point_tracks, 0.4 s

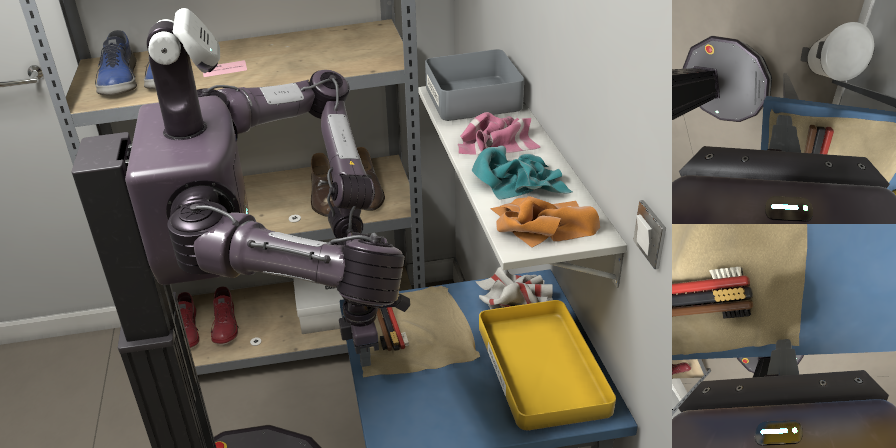R 61 285 1654, 9 82 57, 15 55 -82, 0. L 41 165 1831, 10 81 57, 98 -17 7, 0. Base. Camera 1207, -9 -82 -57
0: (360.1, 315.6, 1.586)
1: (363.3, 355.1, 1.662)
2: (365.1, 361.7, 1.646)
10: (348.1, 253.2, 1.763)
11: (356.8, 293.3, 1.832)
12: (348.4, 294.8, 1.830)
base: (0.000, 0.000, 0.000)

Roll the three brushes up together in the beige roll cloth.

0: (359.9, 316.0, 1.586)
1: (362.2, 352.1, 1.671)
2: (365.7, 365.4, 1.638)
10: (346.7, 253.5, 1.763)
11: (359.2, 293.0, 1.832)
12: (343.2, 295.8, 1.830)
